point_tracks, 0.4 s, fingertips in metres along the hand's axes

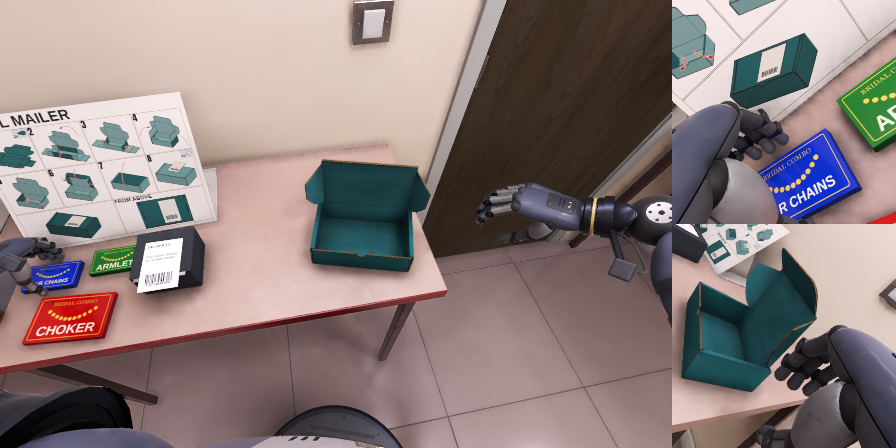R 301 8 618, -37 35 86, -78 -62 -8, 43, tips 15 18 124, 21 76 126, 4 75 125, -13 76 121, -27 78 109. L -622 105 705, 0 58 81, 16 80 -58, 73, tips 15 -3 124, 21 -91 126, 4 -91 125, -13 -91 122, -27 -91 108. Base. Head 9 54. Camera 662, 0 -58 -81
0: (553.0, 201.8, 0.515)
1: (505.5, 237.5, 0.621)
2: (481.2, 217.0, 0.616)
3 thumb: (0.015, 0.018, 0.124)
4 index: (0.021, 0.076, 0.126)
5 middle: (0.004, 0.075, 0.125)
6 ring: (-0.013, 0.076, 0.121)
7 little: (-0.027, 0.078, 0.109)
10: (1.8, 241.5, 0.608)
11: (40.3, 291.0, 0.678)
12: (55.1, 253.0, 0.732)
13 thumb: (0.015, -0.003, 0.124)
14 index: (0.021, -0.091, 0.126)
15 middle: (0.004, -0.091, 0.125)
16 ring: (-0.013, -0.091, 0.122)
17 little: (-0.027, -0.091, 0.108)
base: (0.000, 0.000, 0.000)
head: (0.149, 0.950)

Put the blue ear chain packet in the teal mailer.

0: (553.1, 201.8, 0.515)
1: (505.6, 237.5, 0.621)
2: (481.3, 217.1, 0.616)
5 middle: (0.004, 0.076, 0.126)
7 little: (-0.028, 0.078, 0.109)
10: (6.3, 244.9, 0.616)
11: (43.8, 293.5, 0.686)
12: (58.1, 255.6, 0.740)
14 index: (0.021, -0.091, 0.125)
16 ring: (-0.013, -0.091, 0.121)
17 little: (-0.027, -0.092, 0.109)
